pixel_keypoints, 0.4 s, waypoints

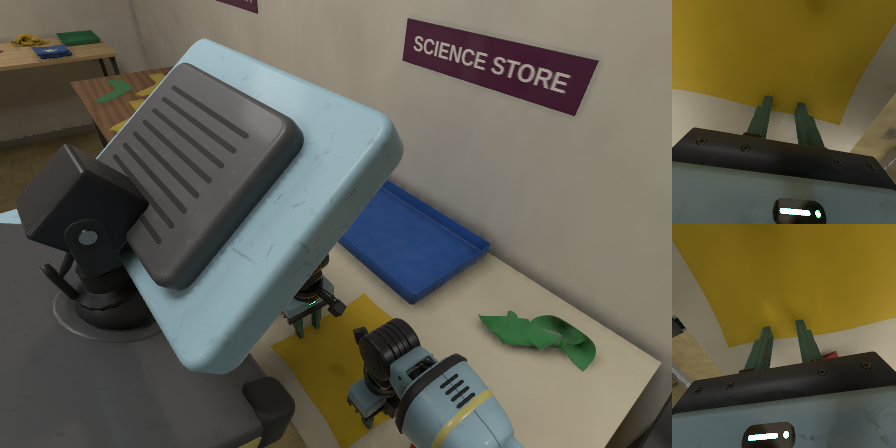R 74 350 692, -3 79 62, 80 -35 49, 32. L -63 231 840, -2 79 61, -81 35 -48, 32. Base. Camera 714, 2 -79 -62

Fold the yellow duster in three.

R546733504528796504549771504 L469599504460663501481645505 B500500500
